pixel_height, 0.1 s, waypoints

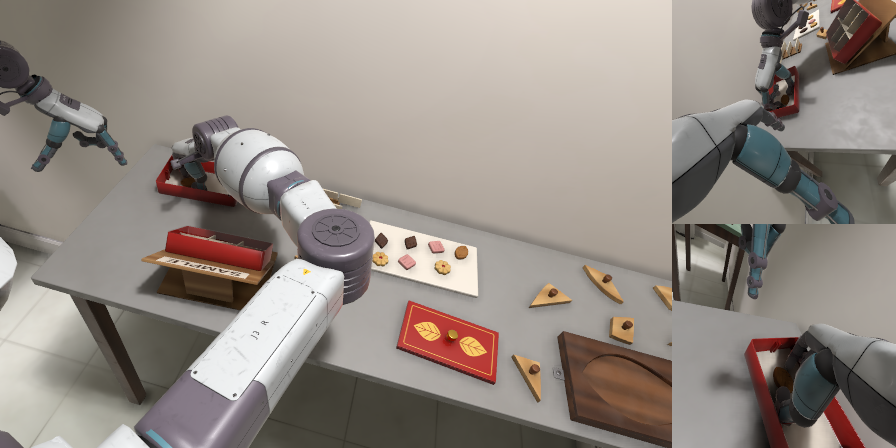R -271 794 850, -2 100 3, -63 -4 78, 21, tips 24 30 133, 25 87 136, 9 54 93. L -498 719 820, -6 100 -2, -95 -7 -31, 106, tips 69 40 133, 33 -129 154, 8 -44 91. Base. Camera 802, 11 72 68, 99 -14 0

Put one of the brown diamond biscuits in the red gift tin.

R190175031499499500501t500499500i500500500m500500500 L089156084500500501499t500500500i500500500m500500500 B500500500
